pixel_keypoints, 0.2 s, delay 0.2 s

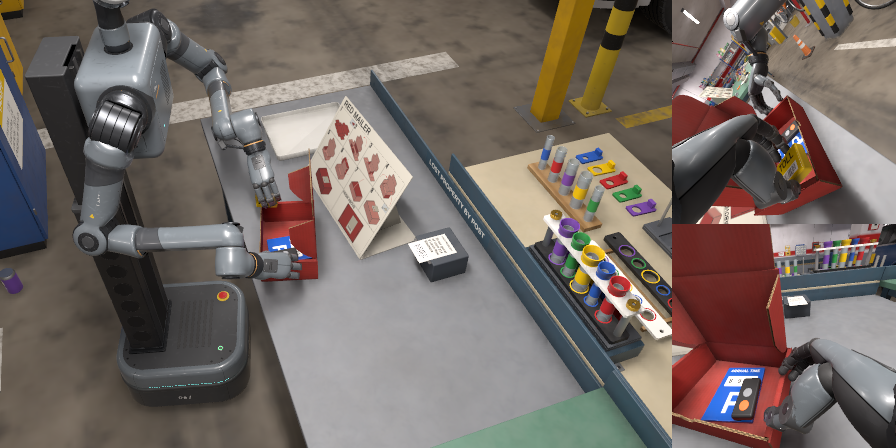R -154 102 1672, -5 9 100, 100 7 4, 51, tips 20 14 124, 27 80 124, 6 82 125, -16 84 121. L -203 -79 1806, 22 67 71, -23 -67 70, 37, tips 17 -19 123, 26 -74 125, 6 -72 124, -14 -67 121. Base. Camera 1353, 0 -70 -71

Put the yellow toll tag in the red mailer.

R440555502427555502456558502t498498500i500501500m500499500r500500500 L429447482440484480442499486t502486498i499510498m500502500r500500500 B500500500
